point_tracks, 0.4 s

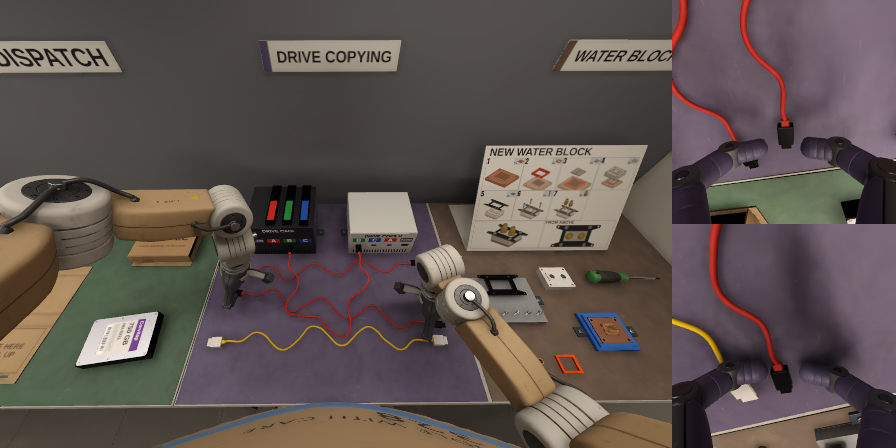R 236 242 650, 19 70 69, 42 -70 58, 25, tips 0 -21 130, 0 20 130. L -255 170 684, -25 58 77, -17 76 -63, 27, tips 0 22 130, 0 -21 131. Base. Head 0 50. Camera 657, 0 -64 -77
0: (433.7, 296.2, 0.567)
1: (428.5, 329.1, 0.637)
2: (432.2, 312.4, 0.664)
3: (0.000, -0.021, 0.130)
4: (0.000, 0.020, 0.130)
10: (235.2, 267.6, 0.591)
11: (233.5, 296.8, 0.669)
12: (240.8, 280.4, 0.698)
13: (0.000, 0.022, 0.130)
14: (0.000, -0.021, 0.131)
base: (0.000, 0.000, 0.000)
head: (0.000, 0.873)

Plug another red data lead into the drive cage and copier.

0: (432.9, 290.8, 0.578)
1: (427.9, 323.5, 0.648)
2: (431.5, 307.5, 0.674)
4: (0.000, 0.021, 0.130)
10: (235.2, 267.6, 0.591)
11: (233.6, 296.8, 0.669)
12: (240.8, 280.4, 0.698)
